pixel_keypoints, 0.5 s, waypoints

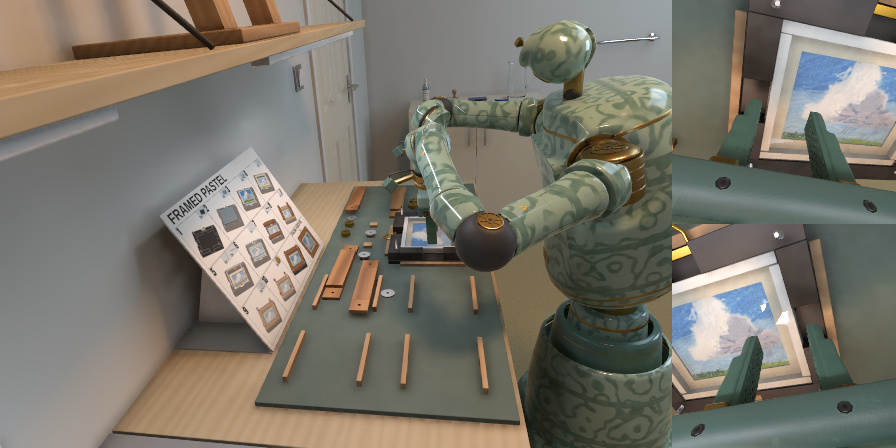R 241 -50 1212, 7 95 29, 25 -30 92, 41. L 214 19 1068, 15 85 50, 20 -52 83, 40. Base. Camera 531, -10 -91 -40

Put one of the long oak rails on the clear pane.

R579372568570442578587434564 L591423489595488486594505493 B500501500
